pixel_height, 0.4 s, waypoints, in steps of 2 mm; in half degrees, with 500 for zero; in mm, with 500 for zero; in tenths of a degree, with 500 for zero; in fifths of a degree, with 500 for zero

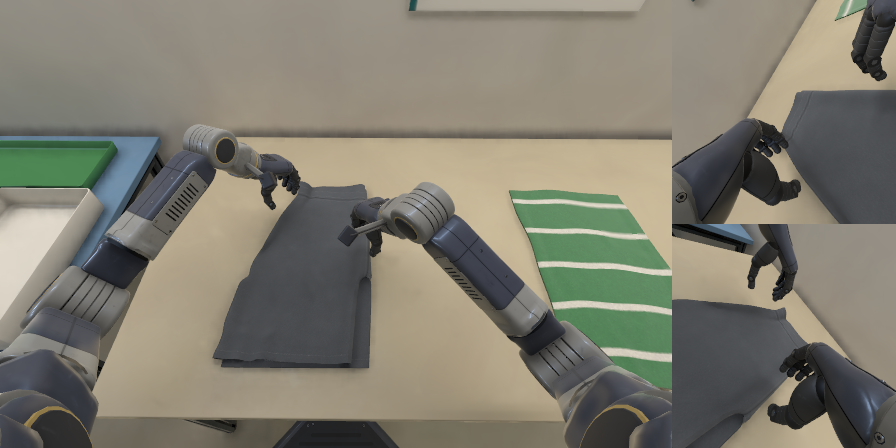R 64 542 379, 0 100 0, -38 0 93, 50, tips 14 14 124, 21 79 126, 4 80 125, -13 80 122, -27 82 109. L -127 539 501, 0 100 0, -64 0 -77, 50, tips 15 -14 124, 21 -79 126, 4 -79 125, -13 -80 122, -27 -81 109. Base. Head 0 52. Camera 1437, 0 79 61, 100 0 0

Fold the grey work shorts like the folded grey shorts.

R365239448500499500499t500500500i500501500m500501500r500500500l500500500 L281196450500498500501t500500500i500501500m500501500r500500500 B516500500 E500500
